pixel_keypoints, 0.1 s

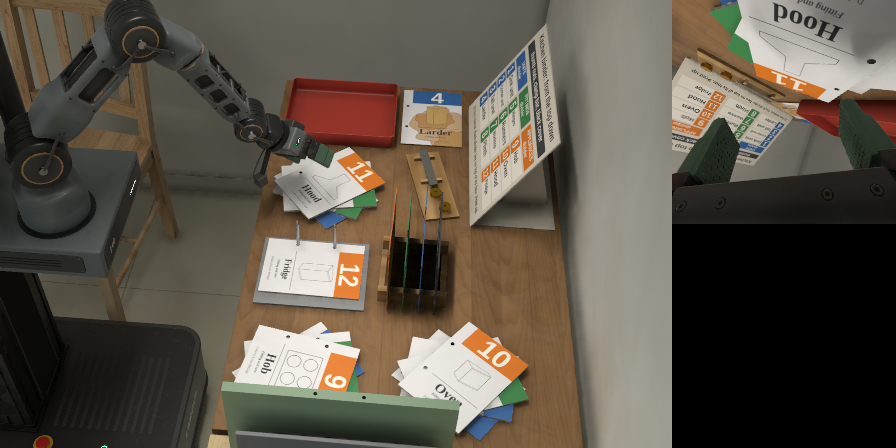R -54 -151 2000, 67 34 65, -65 -14 74, 94. Base. Camera 1464, 0 -69 -73

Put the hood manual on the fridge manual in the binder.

R468347512514400521481372515 B500500500
